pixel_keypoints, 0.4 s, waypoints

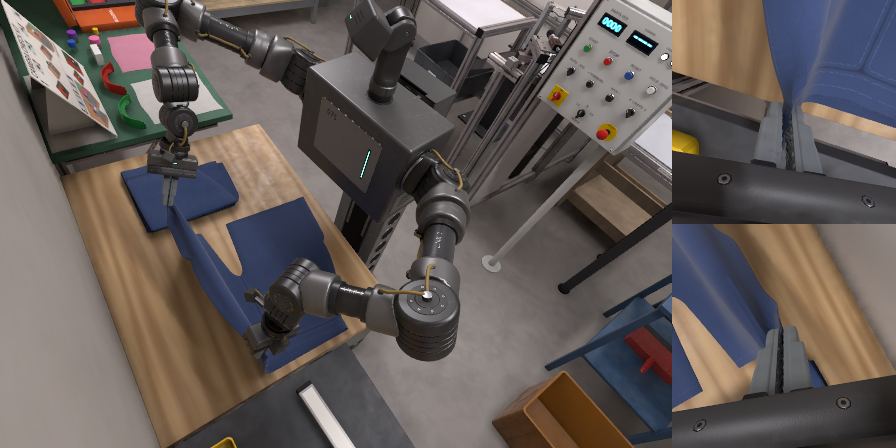R -428 -61 994, -27 90 35, -87 -7 -49, 3. L -174 295 906, -38 65 65, 75 -19 63, 6. Base. Camera 1048, 18 -59 -79

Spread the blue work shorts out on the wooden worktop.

R353379498350447497343446500 L449640500439675502428682497 B500500499
